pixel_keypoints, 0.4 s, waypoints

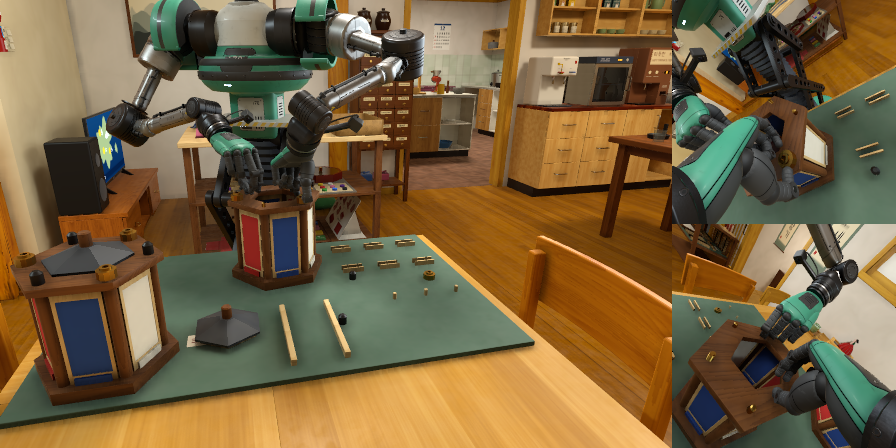R -192 -81 982, 18 97 15, 66 -1 -75, 15, tips 16 32 124, 24 62 125, 6 62 125, -10 40 66, -21 39 60. L -77 -49 940, -1 94 33, 42 30 -86, 19, tips 17 -23 106, 17 -71 108, 6 -43 74, -10 -40 65, -21 -39 59. Base. Camera 468, 0 -94 -34

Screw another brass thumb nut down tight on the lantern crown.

R404373503409454508420452498t500486503i500500500m500500500r500499500l500500499 L461381502465467505461461499t499500500i501507500m500500500r500500501l500499499 B500500500
